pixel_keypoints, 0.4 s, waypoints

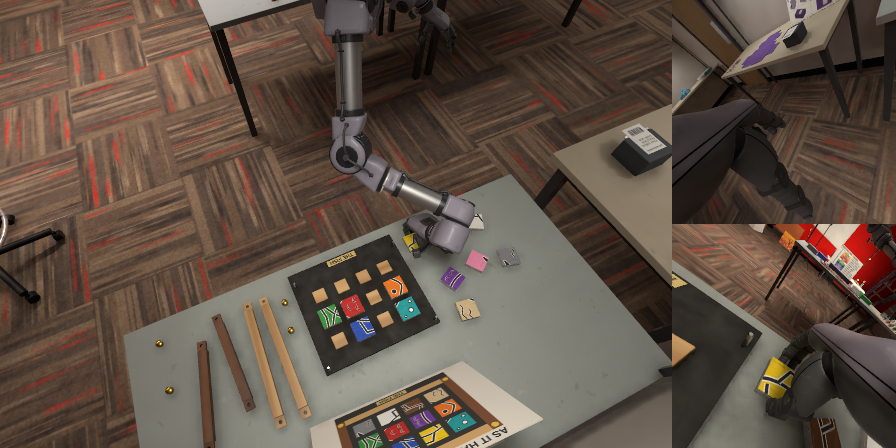R 237 51 1126, 5 49 87, -37 -80 47, 49, tips 15 14 124, 23 78 125, 5 78 125, -11 40 66, -27 38 59. L 375 -679 1409, 5 49 87, -97 -19 17, 96, tips 15 12 123, 26 -105 124, 5 -106 125, -16 -106 122, -40 -102 103. Base. Camera 1031, -5 -49 -87

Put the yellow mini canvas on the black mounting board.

R582493497581533500572512494t502518497i499490498m500490498r500500495l500500497 L603187500t500500500i500500500m500500500 B500500500
